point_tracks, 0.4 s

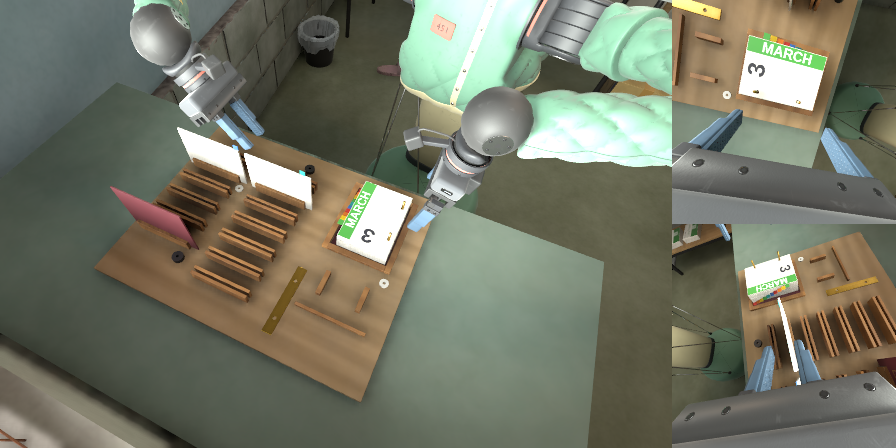R -158 -164 709, 56 64 53, -44 77 -46, 29. L 161 -45 682, -24 43 87, 41 -77 49, 110. Base. Camera 1530, 2 -53 -85
0: (202.3, 81.1, 0.646)
1: (257.4, 126.3, 0.720)
2: (243.0, 143.7, 0.698)
10: (459.8, 159.5, 0.578)
11: (434.6, 172.4, 0.714)
12: (413.6, 226.0, 0.650)
base: (0.000, 0.000, 0.000)

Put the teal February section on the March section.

0: (200.9, 81.6, 0.643)
1: (254.4, 127.8, 0.721)
2: (240.5, 144.9, 0.697)
10: (459.8, 159.6, 0.578)
11: (434.6, 172.5, 0.714)
12: (413.6, 226.1, 0.650)
